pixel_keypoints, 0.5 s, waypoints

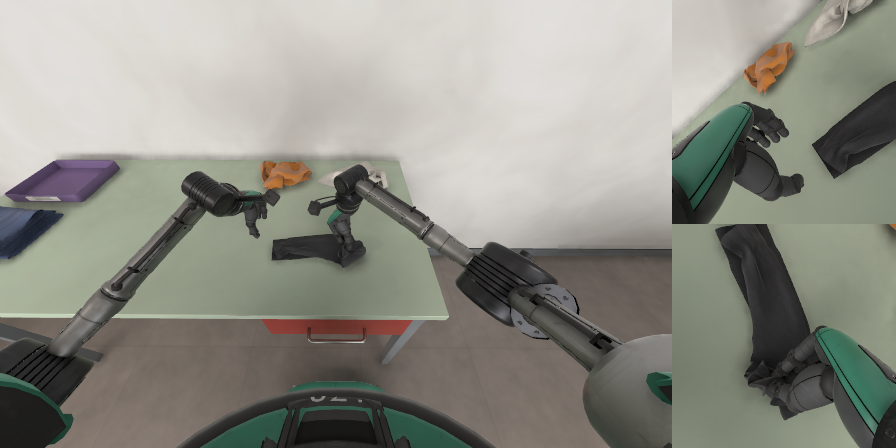R 30 63 655, 31 88 35, -52 -15 84, 0, tips 15 34 124, 21 49 125, 3 49 126, -12 47 121, -28 84 110. L -207 0 603, 0 67 74, 0 74 -67, 52, tips 15 -13 124, 21 -80 125, 4 -81 125, -13 -81 121, -28 -83 110. Base. Head 0 46. Camera 1389, 0 -66 -75

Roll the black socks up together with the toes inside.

R489476558507531527505530517t506543476i497475486m503486492r500500500l500501500 L410446500420512505426486496t500501500i500500500m500500500r499500500l500500500 B500500500 E500500
